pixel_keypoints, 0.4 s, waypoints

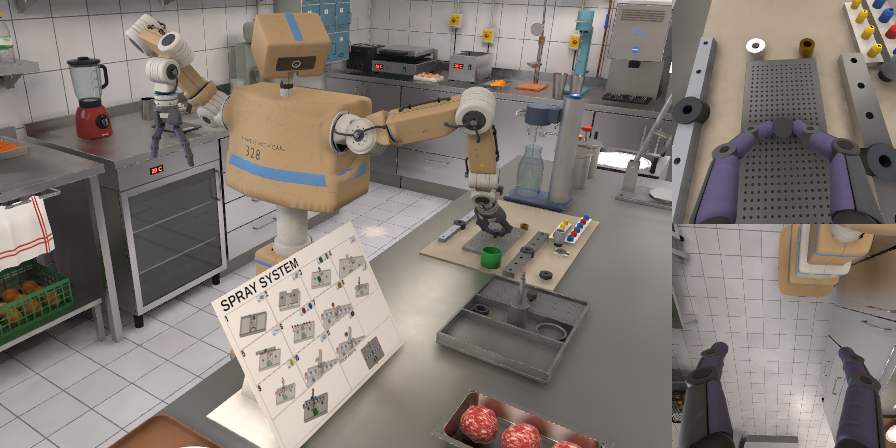R -457 -187 1629, -1 92 40, 83 23 -51, 126, tips 0 -74 146, 0 74 147. L 490 24 1792, 36 50 79, 82 23 -52, 17, tips 0 16 145, 0 -18 146. Base. Camera 774, 1 -92 -40

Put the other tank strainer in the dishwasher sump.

R332335500 L655455481665488484658486480t500478490i500532483 B500500500
